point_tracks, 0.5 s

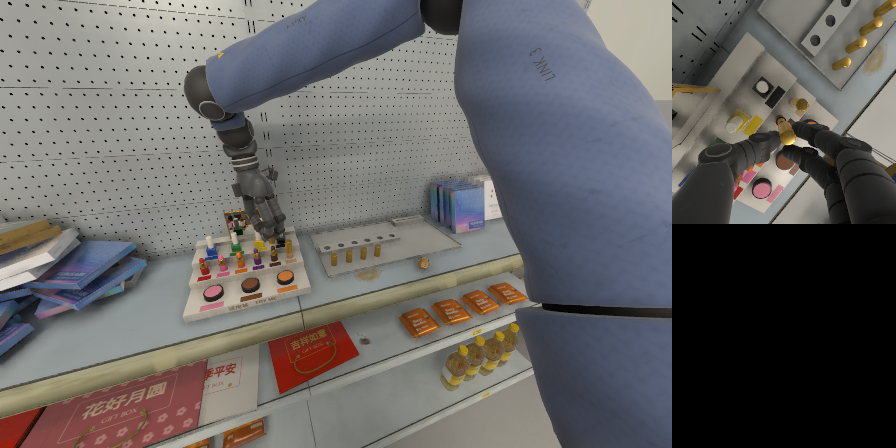R -191 24 621, 14 89 43, 80 15 -58, 5, tips 0 -14 176, 15 19 178, -15 8 174. Base. Head -18 28. Camera 451, 0 -88 -47
0: (253.3, 190.4, 0.569)
1: (263.4, 230.9, 0.628)
2: (269.0, 232.6, 0.613)
3: (0.000, -0.014, 0.176)
4: (0.015, 0.019, 0.178)
5: (-0.015, 0.008, 0.174)
base: (0.000, 0.000, 0.000)
head: (-0.316, 0.487)

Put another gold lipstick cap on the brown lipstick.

0: (253.3, 192.7, 0.572)
1: (263.8, 233.1, 0.629)
2: (268.3, 234.4, 0.618)
3: (0.000, -0.005, 0.172)
4: (0.015, 0.005, 0.173)
5: (-0.015, 0.009, 0.175)
